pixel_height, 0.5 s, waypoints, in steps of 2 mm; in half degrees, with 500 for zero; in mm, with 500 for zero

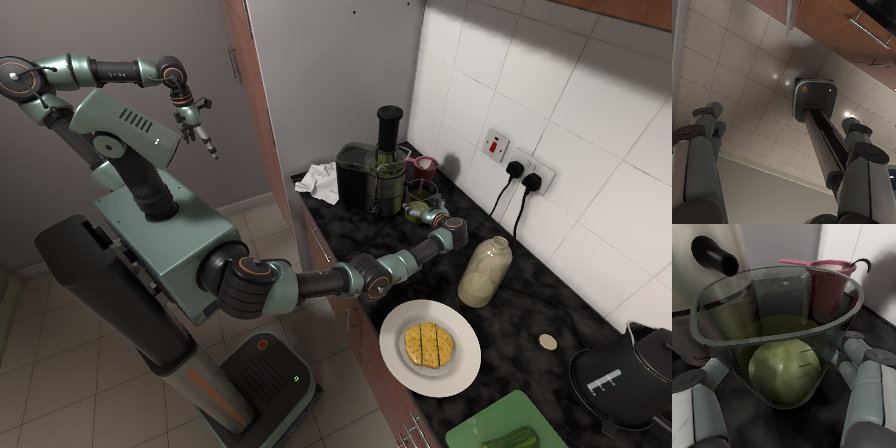R 272 808 847, -22 34 91, 97 0 23, 91, tips 0 -56 145, 12 53 147, -12 52 147. L -460 573 898, 0 100 0, 75 0 -66, 126, tips 0 75 145, 12 -74 147, -12 -74 147. Camera 1770, -3 73 68, 100 4 0

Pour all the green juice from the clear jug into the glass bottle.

R419202481500500500486t500532497i500474498m500475498 L201145599
